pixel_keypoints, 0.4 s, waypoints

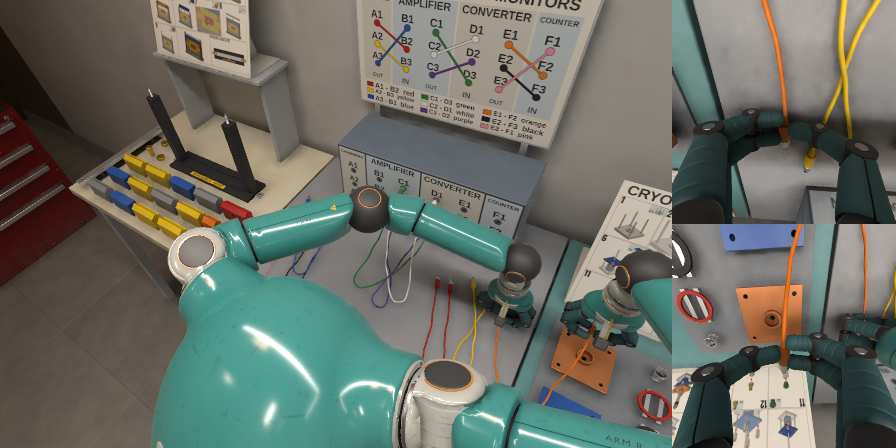R 485 210 768, 15 58 80, -82 -37 43, 4, tips 0 -11 129, 12 9 130, -12 10 130. L 385 211 927, 19 60 78, -82 -34 46, 4, tips 0 12 129, 12 -8 130, -12 -9 130. Base. Camera 868, -10 -67 -74

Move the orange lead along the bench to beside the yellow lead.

R776623500756666502745659498t500512492i500490495m500489494 L673600504656631507673642499t500508501i500490500m500491500 B500500500
